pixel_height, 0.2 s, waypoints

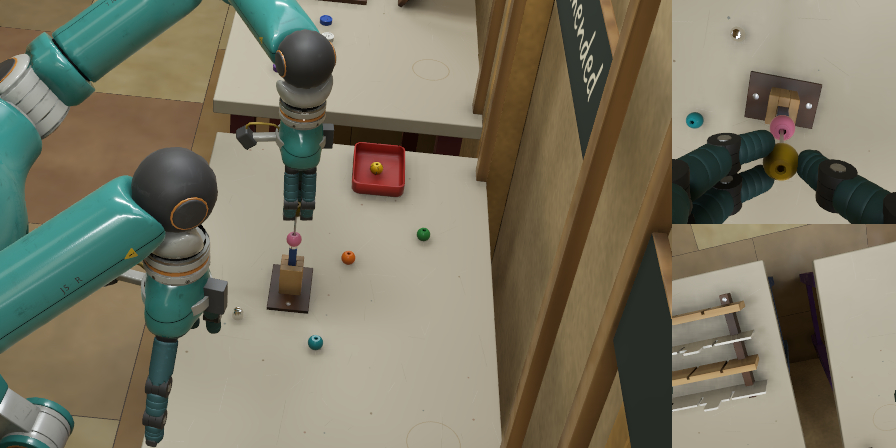R -87 843 714, 0 100 0, 22 0 98, 126, tips 0 -75 146, 12 74 147, -12 74 147. L 24 986 1142, 1 100 0, -7 0 100, 11, tips 0 15 145, 12 -13 146, -12 -13 146. Base. Camera 1150, 5 66 75, 100 -8 0

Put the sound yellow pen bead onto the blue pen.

L295206160500500500489t500493497i500505498m500506498
